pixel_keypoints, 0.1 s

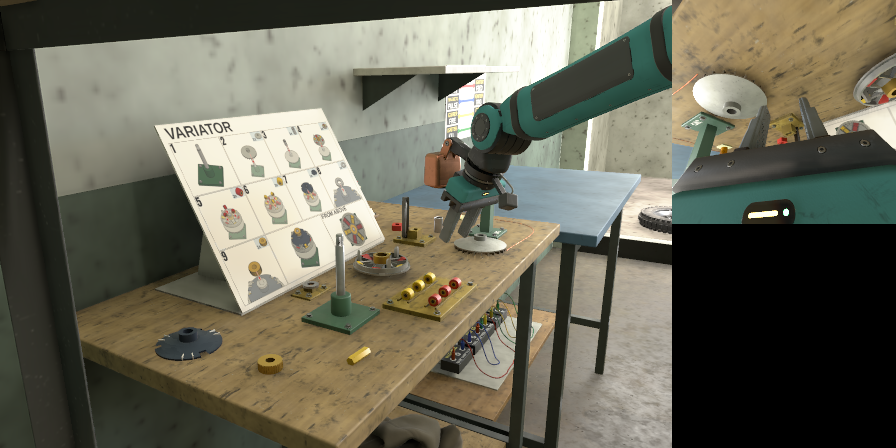R 229 16 1056, -23 79 57, -80 17 -57, 42. Camera 344, -2 -97 -26

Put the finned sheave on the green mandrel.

R656417515644491514621498518
